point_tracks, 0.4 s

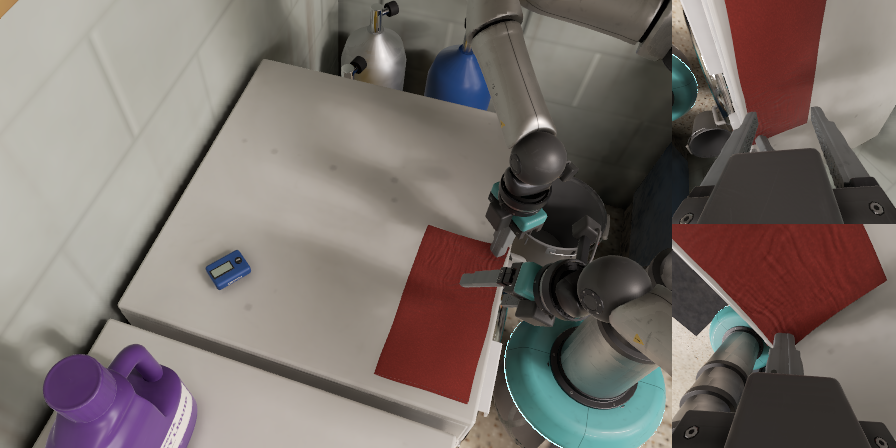R 264 39 943, 1 54 84, -43 -76 49, 0. L 214 93 810, -31 11 94, -87 -43 -24, 60. Camera 1684, -1 -54 -84
0: (516.2, 205.0, 0.842)
1: (501.3, 251.6, 0.938)
2: (494.3, 242.0, 0.948)
10: (544.3, 289.1, 0.697)
11: (464.8, 278.1, 0.801)
12: (511.2, 301.1, 0.820)

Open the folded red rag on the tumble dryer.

0: (519.2, 194.6, 0.820)
1: (503.6, 243.5, 0.916)
2: (496.4, 233.7, 0.926)
10: (544.4, 289.0, 0.697)
11: (464.8, 278.1, 0.801)
12: (511.3, 301.0, 0.820)
